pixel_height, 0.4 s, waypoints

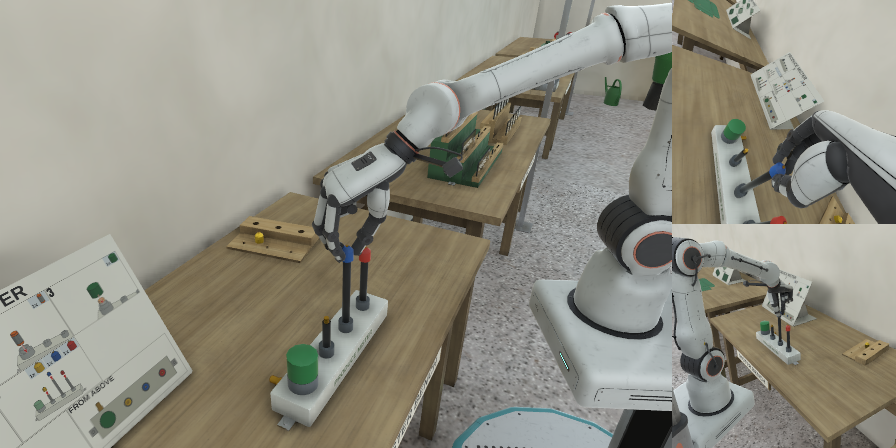R 26 463 763, -9 99 5, -96 -7 -27, 11, tips 20 49 176, 34 84 178, 7 79 177, -15 61 80, -31 59 72. Base. Camera 697, 0 48 88, 100 -1 0

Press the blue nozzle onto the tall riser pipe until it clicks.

R347248230500500500504t500498500i500502500m500503500r500500500l501500500 B500500500
